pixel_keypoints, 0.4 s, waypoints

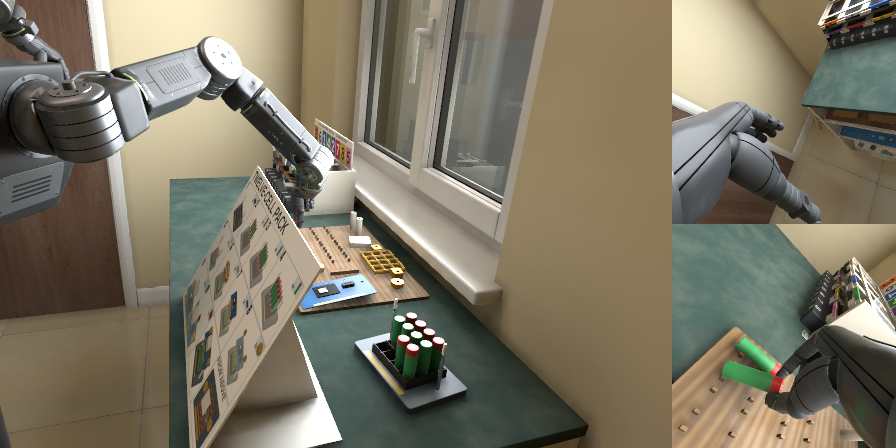R -97 -6 1188, -5 92 38, -30 -37 88, 7, tips 12 24 105, 13 52 105, 6 37 60, -9 34 53, -18 34 47. L -684 -333 1117, -6 93 37, -28 34 -90, 81, tips 13 10 103, 18 -89 104, 3 -90 105, -11 -90 102, -24 -88 86. Base. Camera 500, 6 -92 -38

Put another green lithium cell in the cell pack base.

R455416489454487491452482486t500503499i500497499m500500500r500500500l500500500 L209213500199295500234291500 B500500500
